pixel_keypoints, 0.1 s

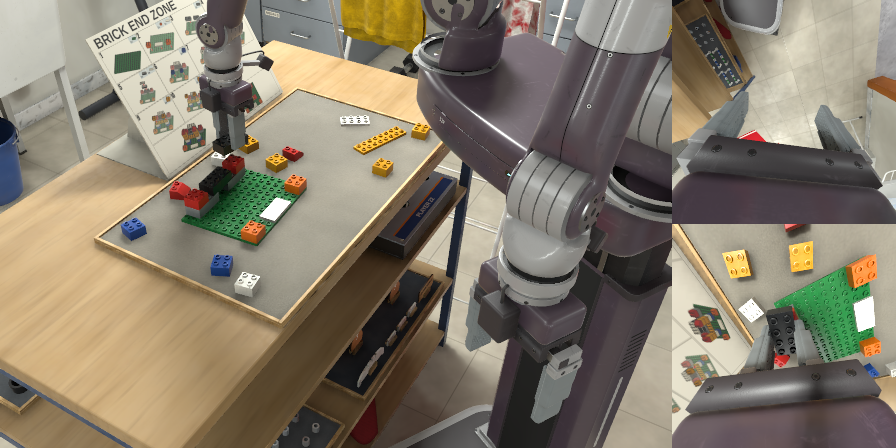R -202 -165 1378, -1 78 63, 75 42 -51, 30. L 179 149 733, -1 78 62, 49 55 -68, 94. Base. Camera 832, 1 -78 -62

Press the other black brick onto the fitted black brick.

R376305474374386472391395479 L694589500711777500638662500
